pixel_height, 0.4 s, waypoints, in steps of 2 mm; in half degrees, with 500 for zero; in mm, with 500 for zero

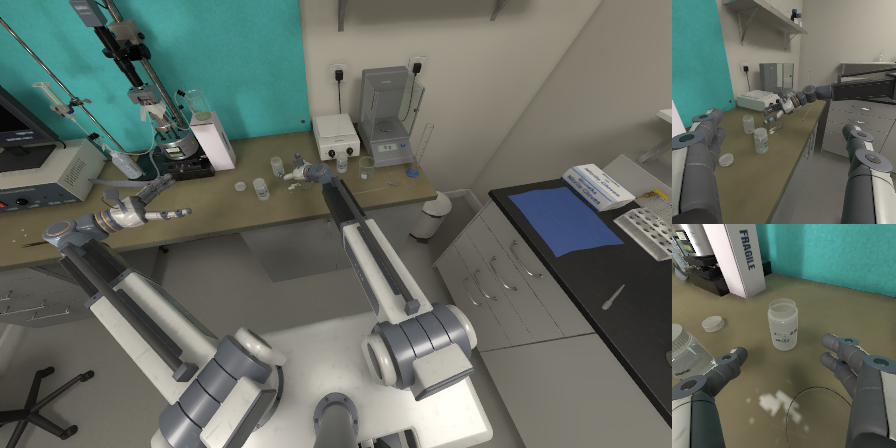R -207 680 753, -68 43 59, 66 0 75, 81, tips 0 -50 146, 12 48 147, -12 48 147. L -463 492 436, 78 7 62, 62 4 -78, 126, tips 0 75 145, 12 -74 147, -12 -74 147. Camera 1659, 0 83 56, 100 0 0

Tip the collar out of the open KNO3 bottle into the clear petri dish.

R284167483500500500490t500505500i500495500m500495500 L176194584
